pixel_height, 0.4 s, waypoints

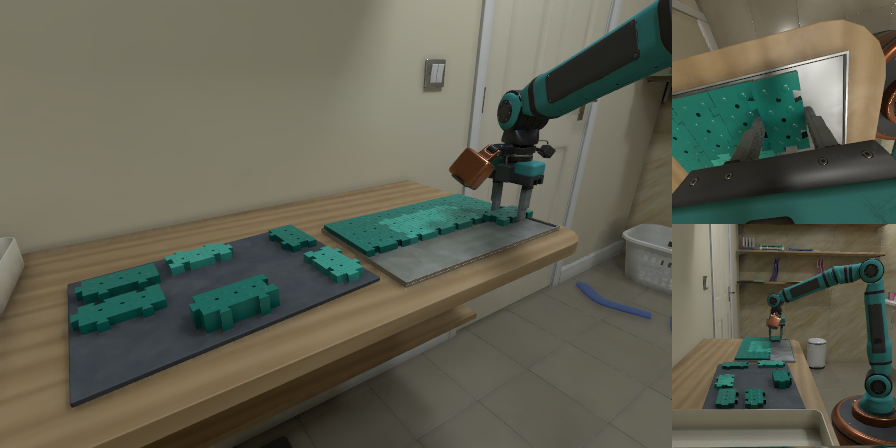R 394 283 792, 0 100 0, 52 0 -85, 55. Camera 316, -1 36 93, 100 2 0

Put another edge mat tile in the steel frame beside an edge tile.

R507210033500501500510
